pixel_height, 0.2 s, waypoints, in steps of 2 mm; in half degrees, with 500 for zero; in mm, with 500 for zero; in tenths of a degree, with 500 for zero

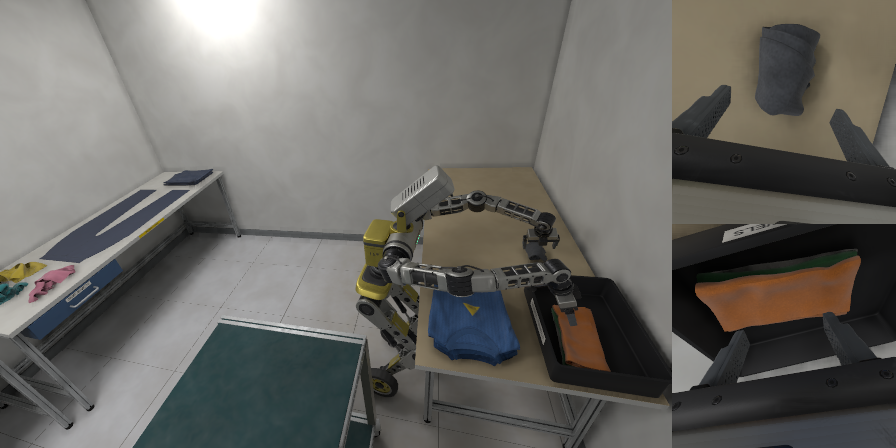R 686 935 748, 40 92 -2, 23 -8 97, 82. L 847 1018 1205, 23 92 32, 94 -13 -31, 110. Base. Camera 1913, -7 54 84, 99 13 0

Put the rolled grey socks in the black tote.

R567310489500500500500 L537246442500500500494 B500500500
